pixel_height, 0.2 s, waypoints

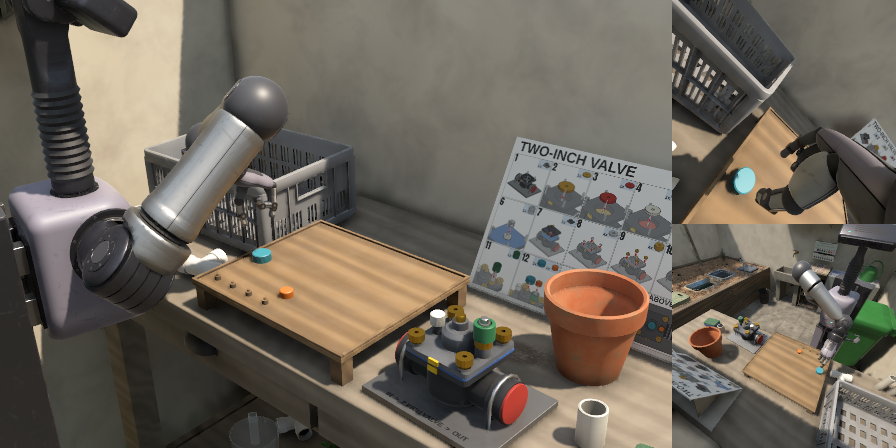R -173 618 1377, 0 100 0, 80 0 60, 31, tips 13 9 104, 13 69 105, 5 36 62, -8 34 55. Base. Camera 768, -2 42 91, 100 4 0

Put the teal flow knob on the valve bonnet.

R258229122500499500499t500500500i500500500m500500499r500500499
